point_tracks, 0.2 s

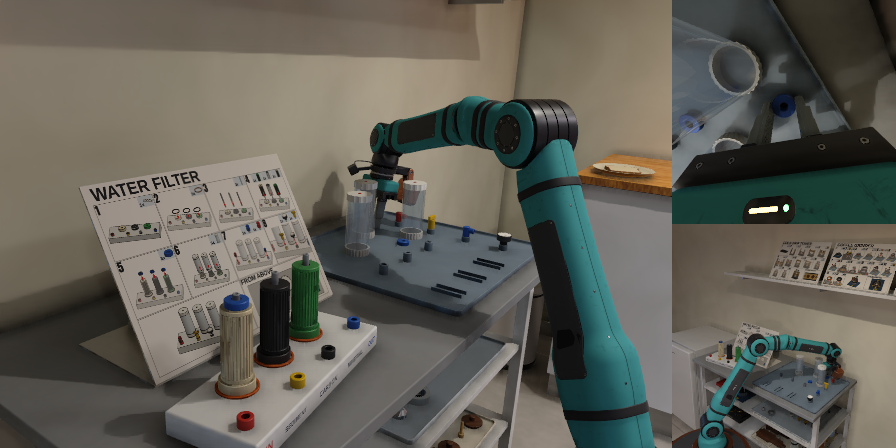R 99 -6 1575, -18 96 19, -50 -26 83, 31. Camera 461, 4 -96 -28
0: (380.1, 177.4, 1.552)
1: (376.5, 223.1, 1.554)
2: (366.3, 218.3, 1.596)

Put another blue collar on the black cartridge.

0: (380.8, 168.7, 1.545)
1: (376.8, 214.4, 1.549)
2: (367.1, 210.2, 1.588)
